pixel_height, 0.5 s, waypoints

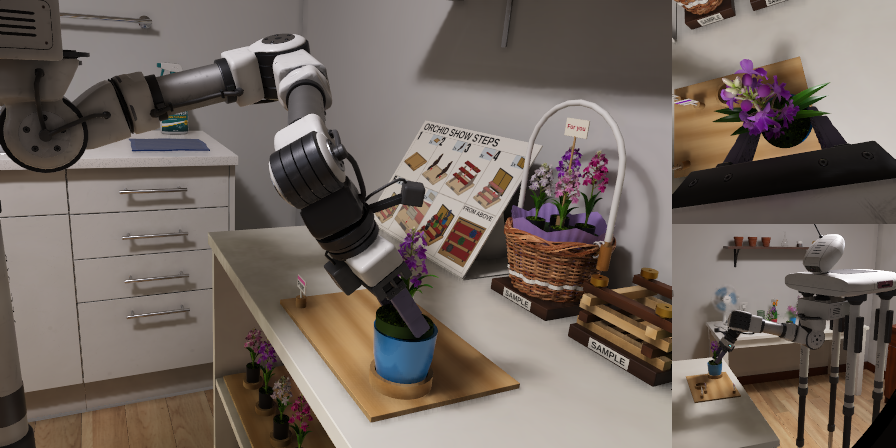R 97 290 622, 54 81 24, 39 0 -92, 67. Base. Camera 398, 2 28 96, 100 -6 0

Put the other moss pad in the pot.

R402312106500500500511 B500500500
